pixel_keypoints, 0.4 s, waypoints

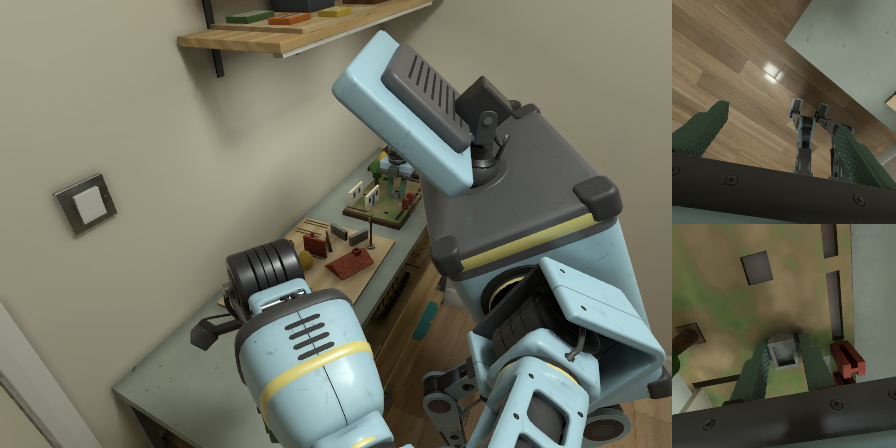R 210 -108 1401, 4 83 56, 87 25 -44, 32. L -67 230 555, 5 83 55, 9 -56 83, 110. Base. Camera 741, -4 -83 -56

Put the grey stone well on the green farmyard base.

R560407502554452500564455504 L439659500 B500500500
